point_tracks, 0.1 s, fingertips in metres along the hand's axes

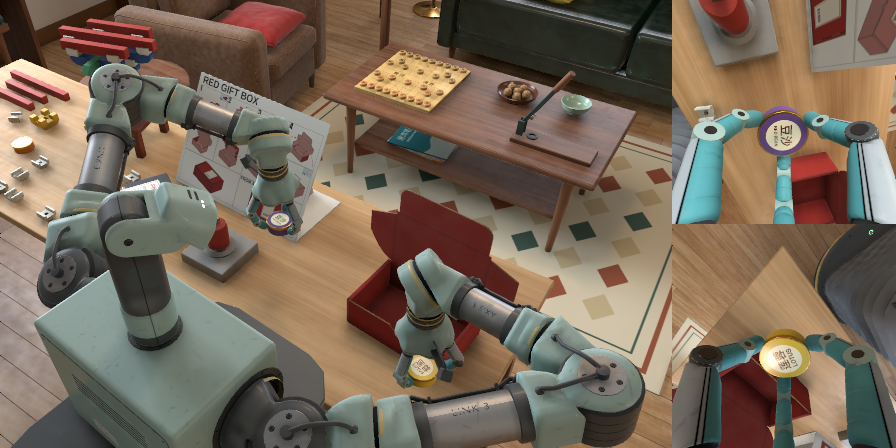R 150 249 1099, 6 70 71, -96 -15 23, 52, tips 0 -34 146, 30 17 146, -29 17 146. L -119 -8 1349, 2 63 77, 27 -75 61, 52, tips 0 33 146, 30 -17 146, -30 -18 146. Base. Camera 1806, 0 -74 -67
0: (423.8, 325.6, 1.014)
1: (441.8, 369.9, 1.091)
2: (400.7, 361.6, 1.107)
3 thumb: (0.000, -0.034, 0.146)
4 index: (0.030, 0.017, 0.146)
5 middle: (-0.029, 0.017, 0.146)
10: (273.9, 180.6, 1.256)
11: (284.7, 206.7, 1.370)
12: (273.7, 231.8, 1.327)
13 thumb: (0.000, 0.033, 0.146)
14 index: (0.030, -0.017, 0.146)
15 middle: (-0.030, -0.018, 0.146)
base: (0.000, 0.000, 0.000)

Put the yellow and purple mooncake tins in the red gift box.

0: (423.0, 325.3, 1.013)
1: (436.8, 368.8, 1.092)
2: (404.3, 362.3, 1.105)
3 thumb: (0.000, -0.021, 0.142)
4 index: (0.014, 0.008, 0.140)
5 middle: (-0.014, 0.007, 0.140)
10: (273.1, 180.4, 1.256)
11: (283.0, 209.0, 1.366)
12: (274.2, 229.1, 1.331)
13 thumb: (0.000, 0.021, 0.142)
14 index: (0.014, -0.008, 0.140)
15 middle: (-0.013, -0.009, 0.141)
base: (0.004, -0.040, -0.006)
